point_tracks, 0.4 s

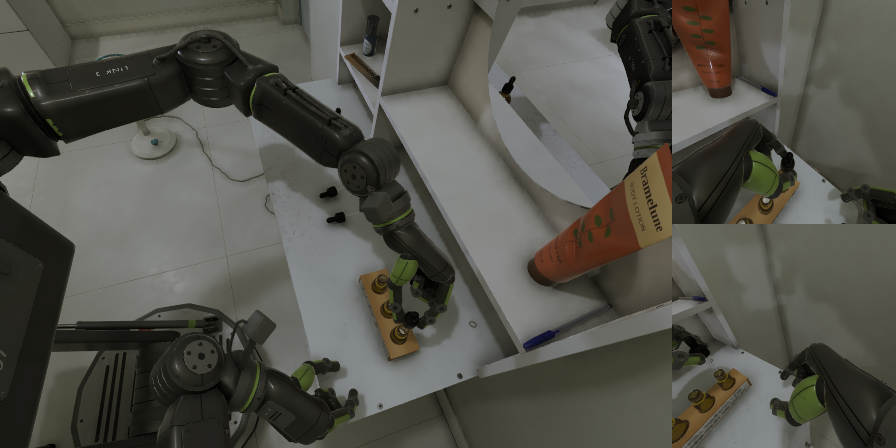R 9 234 488, 55 2 83, 57 71 -40, 17, tips 15 24 124, 15 69 125, 6 43 74, -10 40 66, -22 39 60. L 109 134 471, -18 94 30, -97 -21 8, 8, tips 16 -30 124, 16 -62 125, 7 -45 63, -10 -43 56, -22 -42 50. Base. Camera 594, 4 -51 -86
0: (286.6, 419.1, 0.388)
1: (334.1, 369.7, 0.496)
2: (348.8, 392.5, 0.481)
3: (0.015, 0.024, 0.124)
4: (0.015, 0.069, 0.125)
5: (0.006, 0.043, 0.074)
6: (-0.010, 0.040, 0.066)
7: (-0.022, 0.039, 0.060)
10: (433.5, 239.3, 0.435)
11: (401.3, 314.3, 0.472)
12: (420.8, 318.9, 0.470)
13: (0.016, -0.030, 0.124)
14: (0.016, -0.062, 0.125)
15: (0.007, -0.045, 0.063)
16: (-0.010, -0.043, 0.056)
17: (-0.022, -0.042, 0.050)
base: (0.000, 0.000, 0.000)

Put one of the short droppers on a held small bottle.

0: (286.7, 418.9, 0.388)
1: (334.2, 369.7, 0.496)
2: (348.8, 392.5, 0.481)
7: (-0.021, 0.039, 0.060)
10: (428.4, 245.9, 0.453)
11: (401.7, 319.3, 0.488)
12: (415.2, 322.3, 0.487)
13: (0.017, -0.044, 0.120)
14: (0.017, -0.049, 0.121)
15: (0.007, -0.044, 0.063)
17: (-0.021, -0.042, 0.051)
